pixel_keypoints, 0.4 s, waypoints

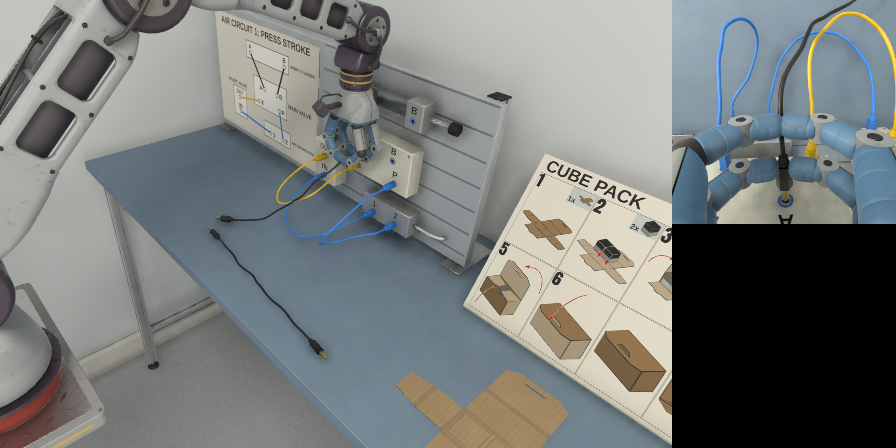R 26 -122 980, -5 83 56, -65 -45 61, 0, tips 19 -6 131, 18 5 131, -18 11 129, -18 -12 129. Base. Camera 635, 5 -82 -57

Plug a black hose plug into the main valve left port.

R519316503519408501510400505t500523480i500469469m500470475r500531475 B500500500
